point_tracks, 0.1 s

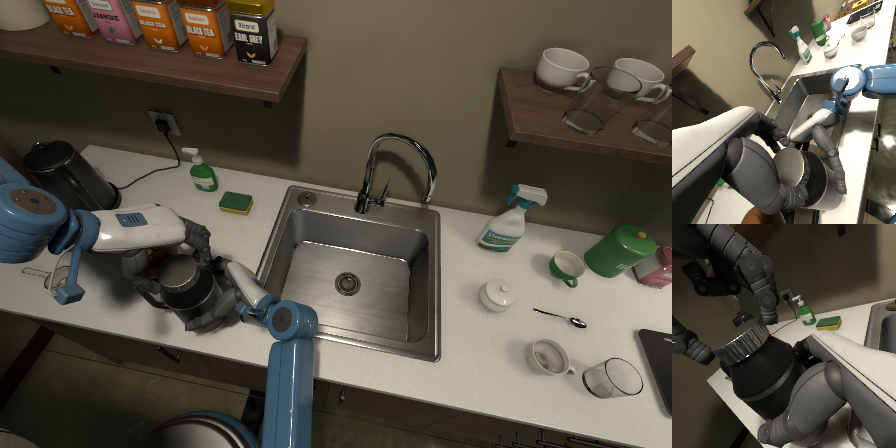R -336 175 786, -91 34 24, -15 -80 58, 116, tips 23 -3 177, 30 134 178, 6 134 178, -18 134 172, -39 130 154. L -325 94 673, -5 59 81, -75 51 -42, 78, tips 28 -15 177, 33 -116 178, 7 -114 178, -15 -60 80, -31 -59 73. Camera 1775, 6 -59 -81
0: (237.1, 280.9, 0.757)
1: (192.4, 323.4, 0.747)
2: (198.2, 270.9, 0.826)
3: (0.023, -0.003, 0.177)
4: (0.030, 0.134, 0.178)
5: (0.006, 0.134, 0.178)
6: (-0.018, 0.134, 0.172)
7: (-0.039, 0.130, 0.154)
10: (154.2, 236.1, 0.577)
11: (153.7, 282.5, 0.653)
12: (199.4, 255.4, 0.694)
13: (0.028, -0.015, 0.177)
14: (0.033, -0.116, 0.178)
15: (0.007, -0.114, 0.178)
16: (-0.015, -0.060, 0.080)
17: (-0.031, -0.059, 0.073)

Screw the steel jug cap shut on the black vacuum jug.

0: (242.2, 278.7, 0.753)
1: (197.0, 325.3, 0.737)
2: (202.9, 265.9, 0.826)
3: (0.022, -0.012, 0.177)
4: (0.030, 0.144, 0.178)
5: (0.006, 0.144, 0.178)
6: (-0.018, 0.144, 0.172)
7: (-0.039, 0.140, 0.150)
10: (153.1, 233.6, 0.571)
11: (149.2, 284.5, 0.642)
12: (201.6, 250.3, 0.693)
13: (0.023, -0.007, 0.177)
14: (0.033, -0.126, 0.178)
15: (0.009, -0.126, 0.177)
16: (-0.014, -0.056, 0.087)
17: (-0.030, -0.056, 0.081)
